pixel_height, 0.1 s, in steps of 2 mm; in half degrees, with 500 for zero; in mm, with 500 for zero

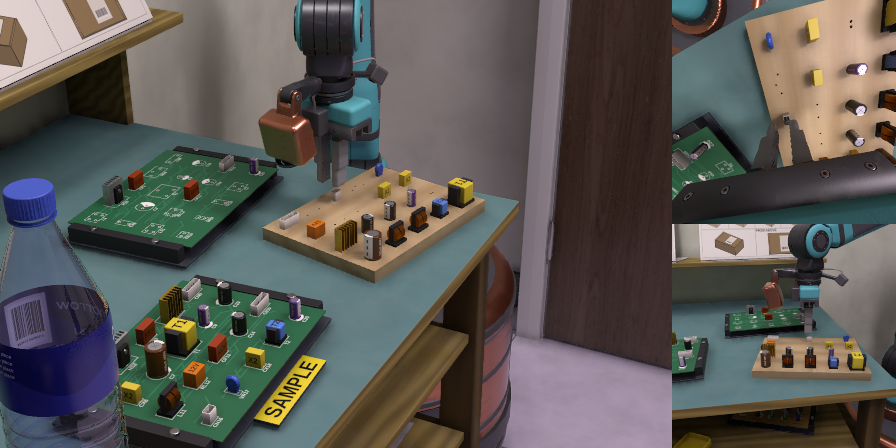R -18 682 1449, 0 100 0, 79 1 -62, 17. Camera 1582, -1 46 89, 100 2 0

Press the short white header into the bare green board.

R335176449500501499500
